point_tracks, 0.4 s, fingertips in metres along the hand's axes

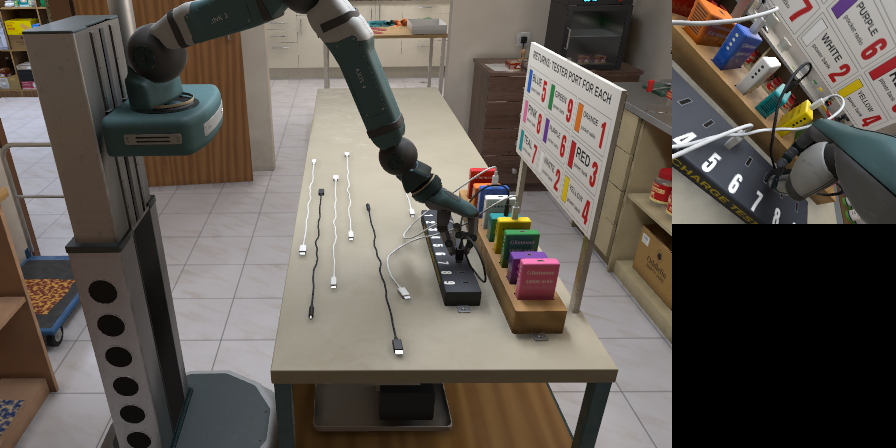R 255 51 1157, 10 95 30, 99 -6 -11, 4, tips 14 34 124, 15 61 125, 7 44 67. Base. Camera 639, -1 -89 -45
0: (456.3, 191.6, 1.120)
1: (452.2, 247.8, 1.158)
2: (463.8, 247.1, 1.155)
3 thumb: (0.014, 0.034, 0.124)
4 index: (0.015, 0.061, 0.125)
5 middle: (0.007, 0.044, 0.067)
base: (0.000, 0.000, 0.000)

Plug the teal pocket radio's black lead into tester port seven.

0: (456.1, 191.4, 1.123)
1: (453.0, 247.5, 1.160)
2: (462.8, 246.9, 1.158)
3 thumb: (0.015, 0.038, 0.123)
4 index: (0.016, 0.056, 0.124)
